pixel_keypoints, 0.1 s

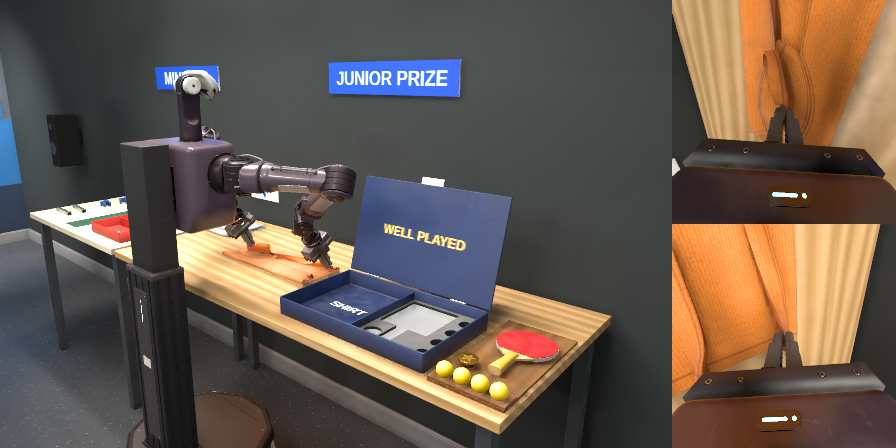R -30 144 1984, 39 68 61, 56 -71 43, 4. L -335 74 2153, 34 74 57, -60 64 -48, 4. Base. Camera 1500, -1 -96 -27

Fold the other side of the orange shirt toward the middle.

R476529498488566498493555500 L398501498409538498415529500 B500500500
